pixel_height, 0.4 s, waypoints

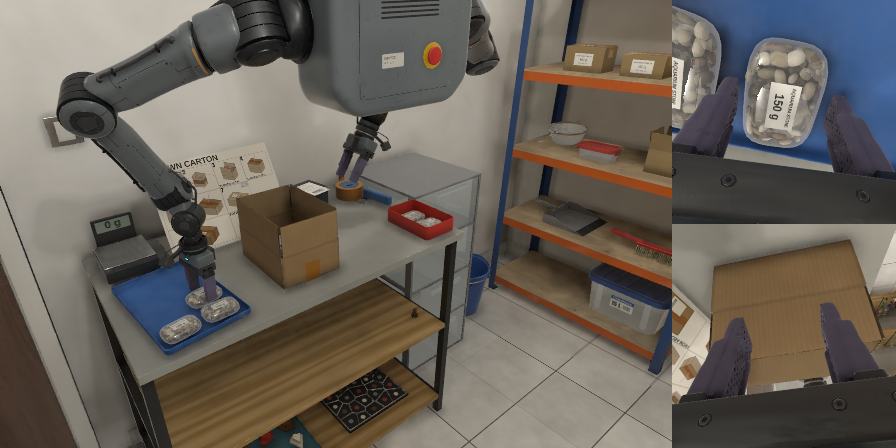R 18 489 1327, -43 85 -32, 59 0 -80, 57. L -376 679 1009, 0 100 0, -74 0 68, 70. Base. Camera 714, -2 44 90, 100 3 0

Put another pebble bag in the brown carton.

R346174225 L202293022500500500506 B500500500
